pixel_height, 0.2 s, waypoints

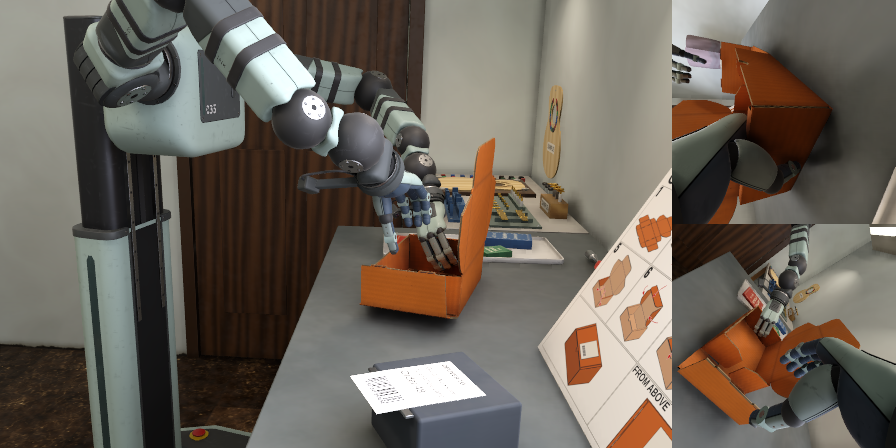R 97 237 887, 25 95 18, 42 -27 87, 63, tips 13 2 105, 18 78 106, 3 77 105, -11 78 103. L 207 370 1153, 46 87 -15, 30 1 95, 3, tips 12 -31 102, 20 -46 103, 4 -48 103, -10 -50 101. Base. Camera 390, 0 25 97, 100 -1 0

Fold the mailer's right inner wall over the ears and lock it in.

R403232152500500500514t500493500i500506500m501506500r500506500 L442270006502500502497t506472485i497513494m500507497r500502499 B500500500
